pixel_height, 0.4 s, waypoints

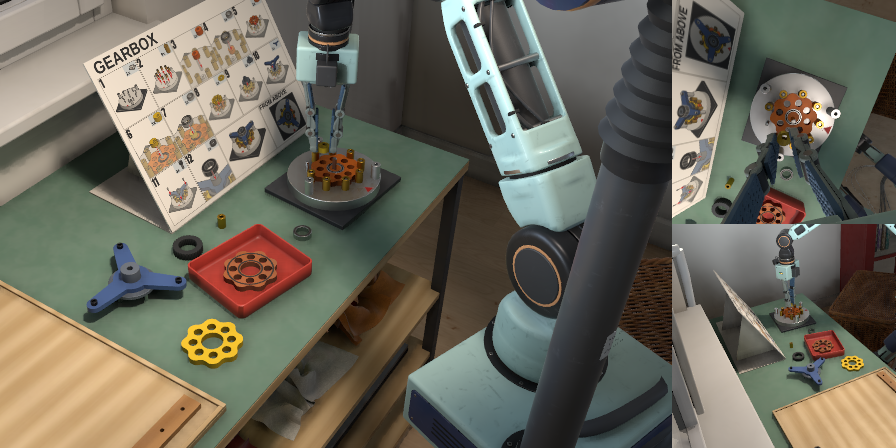R 9 792 1195, -1 100 0, 100 1 -3, 19. Base. Camera 903, 2 63 77, 100 -4 0

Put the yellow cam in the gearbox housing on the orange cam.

R333145092500500499481 B500500500
